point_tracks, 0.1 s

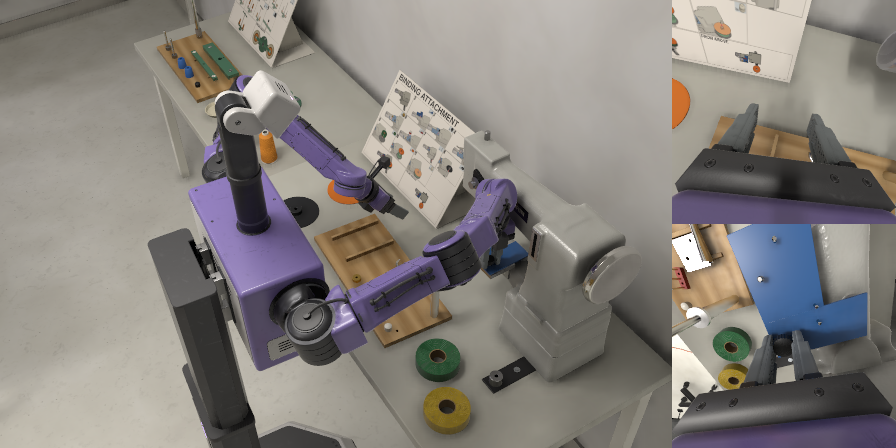R 373 87 1899, 6 72 69, 93 -30 23, 24. L 161 -50 2141, 60 29 74, 51 57 -64, 66. Base. Camera 1627, -6 -71 -70
0: (492.3, 223.4, 1.816)
1: (480.3, 261.6, 1.894)
2: (496.3, 255.9, 1.904)
10: (368.9, 191.0, 2.051)
11: (402.8, 213.8, 2.113)
12: (385.2, 196.3, 2.168)
base: (0.000, 0.000, 0.000)

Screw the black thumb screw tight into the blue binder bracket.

0: (492.3, 222.9, 1.817)
1: (480.0, 263.3, 1.891)
2: (496.8, 253.4, 1.910)
10: (369.1, 191.0, 2.052)
11: (402.9, 213.8, 2.114)
12: (385.4, 196.3, 2.169)
